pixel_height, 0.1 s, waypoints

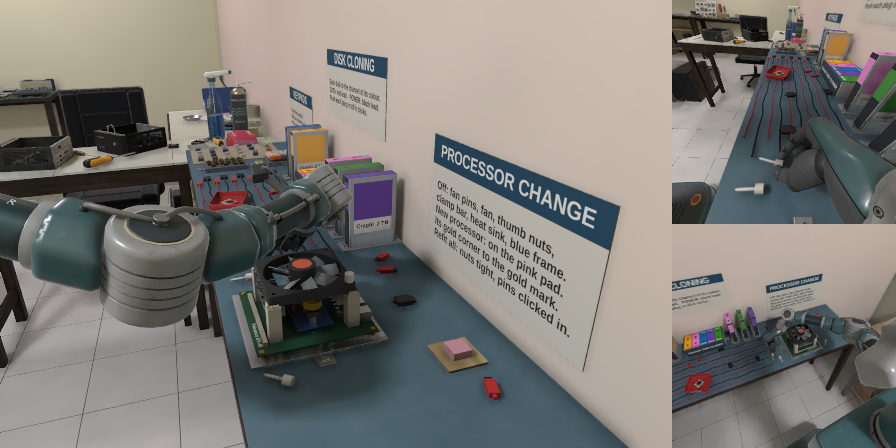R -141 404 815, -53 85 -1, -2 0 100, 2, tips 15 34 124, 16 57 126, 7 44 69, -10 40 61, -21 39 55. Base. Camera 429, 0 38 92, 100 1 0

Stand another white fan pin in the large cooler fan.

R265229083496504477499t501506498i501494498m500500498r500501498l500501498 B500500500
